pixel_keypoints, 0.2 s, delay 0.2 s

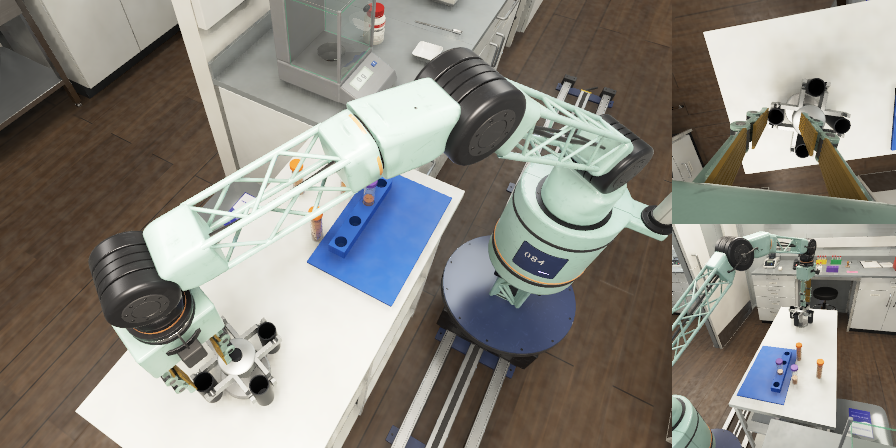R -234 253 819, 0 56 83, 74 -56 38, 62. Base. Camera 982, 0 -56 -83

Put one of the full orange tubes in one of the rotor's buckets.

R383601554378664548414623547 B500500500
